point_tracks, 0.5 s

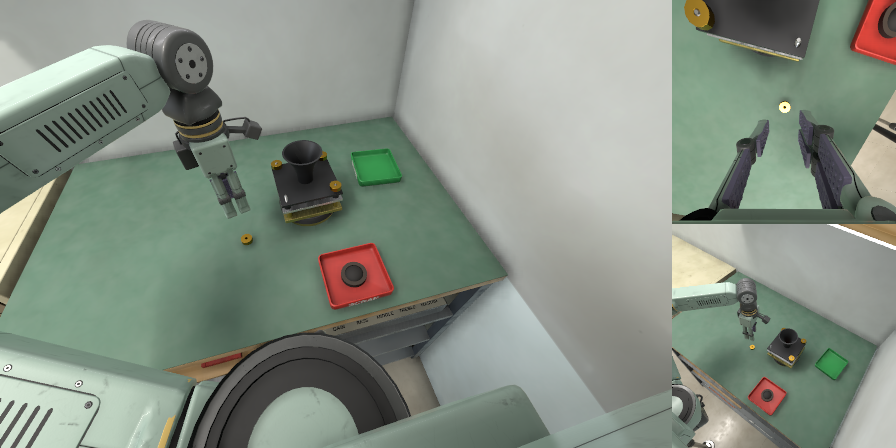R -200 -49 521, 0 62 78, 51 67 -53, 38. Base. Head -15 52. Camera 520, 0 -62 -79
0: (208.5, 144.6, 0.427)
1: (226.6, 188.5, 0.537)
2: (235.7, 207.3, 0.506)
base: (0.000, 0.000, 0.000)
head: (-0.266, 0.905)

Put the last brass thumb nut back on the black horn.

0: (219.9, 181.2, 0.481)
1: (229.5, 216.8, 0.586)
2: (248.5, 229.1, 0.566)
